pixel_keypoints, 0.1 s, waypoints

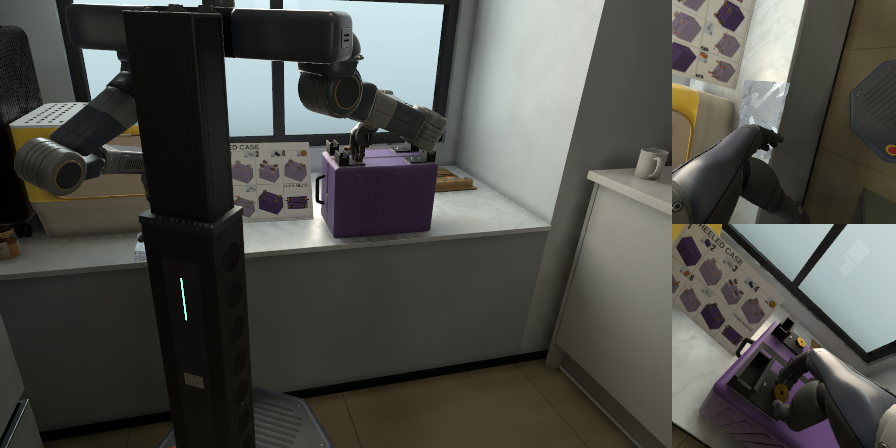R 75 -226 1553, -3 91 42, -31 -41 86, 19, tips 14 30 124, 24 64 125, 6 65 125, -10 40 64, -21 40 58. L -502 41 1280, -40 91 4, -22 -5 -97, 96, tips 15 12 123, 21 -106 124, 4 -106 125, -13 -107 122, -28 -104 102. Base. Camera 1392, 3 -91 -41

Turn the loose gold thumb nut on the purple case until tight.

R523346500521400504521397497t503519493i498490497m500490496r500500497l500500498 L337462500307520500332521500 B500500500
